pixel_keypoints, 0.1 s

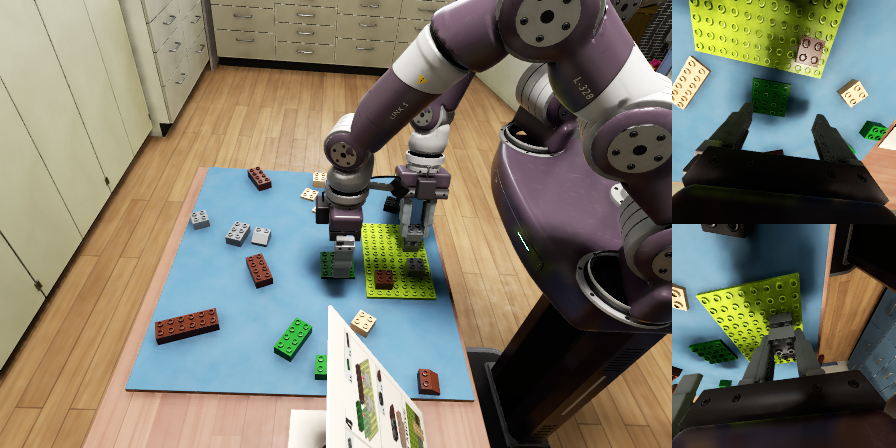R 153 11 805, -6 92 40, 100 4 6, 31. L 7 48 728, -7 72 69, 4 69 -72, 84. Base. Camera 1495, 7 -72 -69

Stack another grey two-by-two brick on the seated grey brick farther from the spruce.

R584422503566509503586511503 L509461500 B500500500
